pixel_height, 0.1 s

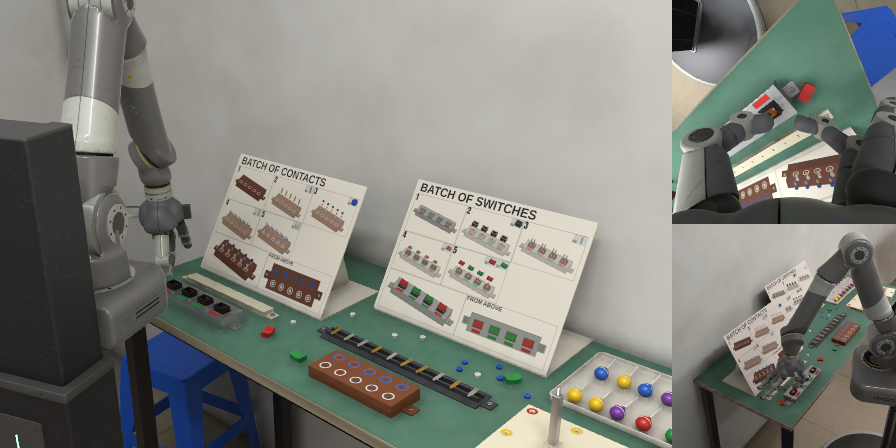R -388 698 1599, 4 100 2, -8 -2 100, 24, tips 0 -25 158, 30 122 159, 0 23 160, -30 122 160. Base. Camera 760, 0 35 94, 100 1 0

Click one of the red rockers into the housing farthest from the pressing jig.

R168268059500456501501t500499500i500502498m500500500r500504497
